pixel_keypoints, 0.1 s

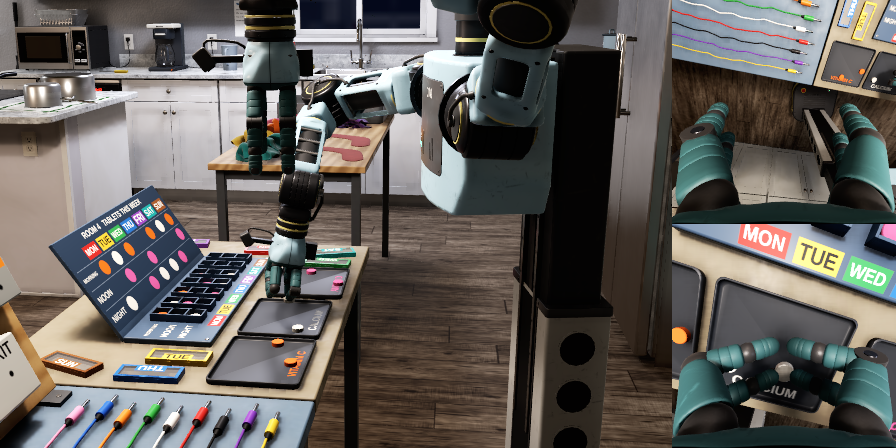R -110 146 1508, -20 95 23, -17 -26 95, 6, tips 19 -12 108, 19 10 107, -19 13 108, -19 -13 108. L -75 -87 973, 1 96 27, -4 -27 96, 112, tips 19 66 131, 19 -66 131, -19 -66 131, -19 66 131. Base. Camera 572, -1 -96 -26

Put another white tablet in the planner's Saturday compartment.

R434503531423592534423587530t500500500i500500500m500497499r500503499 L434242501 B500500500
